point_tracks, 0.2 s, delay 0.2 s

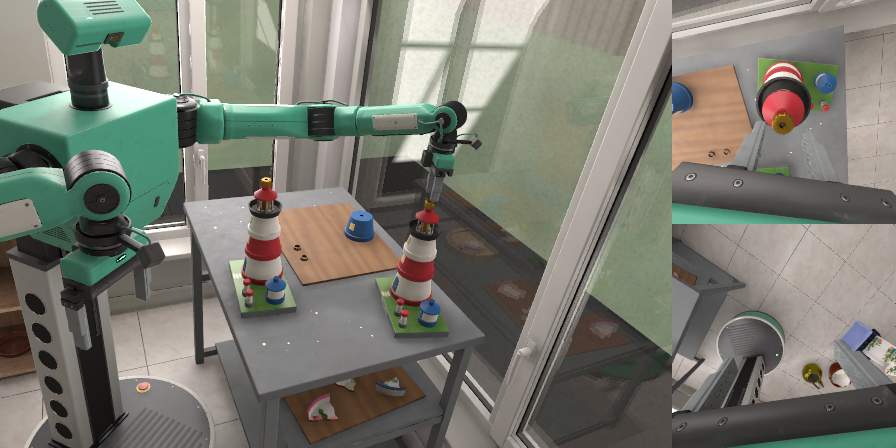R -320 131 749, -11 86 50, -36 43 -83, 110. L 258 -84 1381, -11 86 49, 6 50 -86, 42. Base. Camera 945, 11 -86 -50
0: (104.3, 243.4, 0.689)
1: (143.7, 289.2, 0.803)
2: (78.9, 341.0, 0.695)
10: (440.9, 149.5, 1.322)
11: (434.2, 196.8, 1.354)
12: (429.0, 186.4, 1.408)
base: (0.000, 0.000, 0.000)

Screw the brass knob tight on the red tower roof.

0: (104.1, 243.8, 0.689)
1: (143.5, 289.5, 0.802)
2: (78.7, 341.4, 0.695)
10: (444.3, 145.3, 1.242)
11: (438.5, 198.4, 1.262)
12: (430.1, 182.1, 1.341)
